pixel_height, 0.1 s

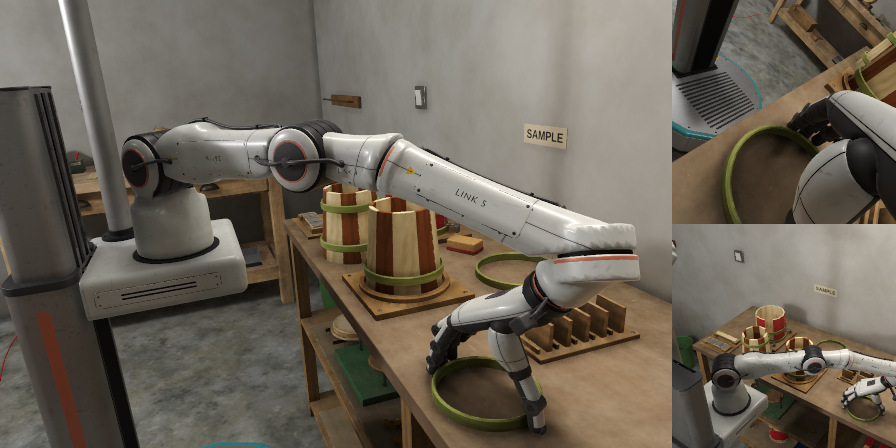R 185 480 636, -2 100 2, -59 -3 81, 136, tips 21 -26 170, 30 157 173, 6 158 173, -18 159 168, -40 156 140. Base. Camera 494, -2 30 95, 100 8 0

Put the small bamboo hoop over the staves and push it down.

R480390013500500500500t500508502i500496501m500497500r500495503l500496503 B500500500
